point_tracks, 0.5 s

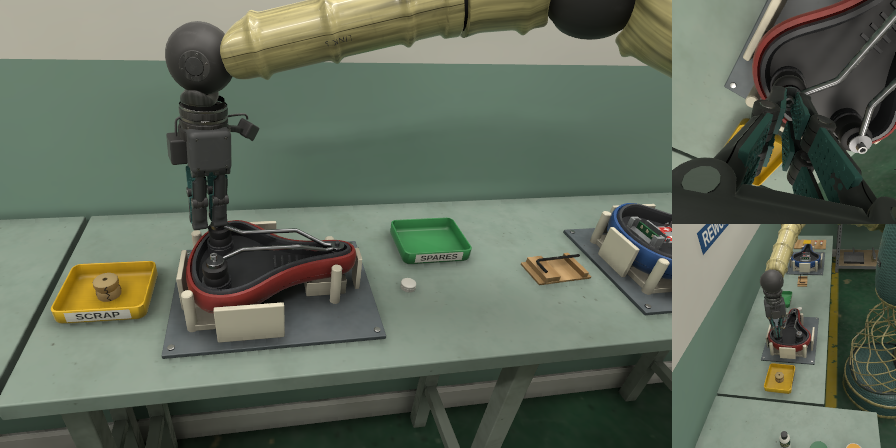R -196 -15 699, -11 84 52, 44 51 -73, 9. Camera 511, 5 -83 -56
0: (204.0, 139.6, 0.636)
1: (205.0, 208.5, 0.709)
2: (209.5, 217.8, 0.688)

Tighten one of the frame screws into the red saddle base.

0: (204.4, 139.8, 0.636)
1: (203.7, 206.6, 0.714)
2: (211.7, 220.5, 0.683)
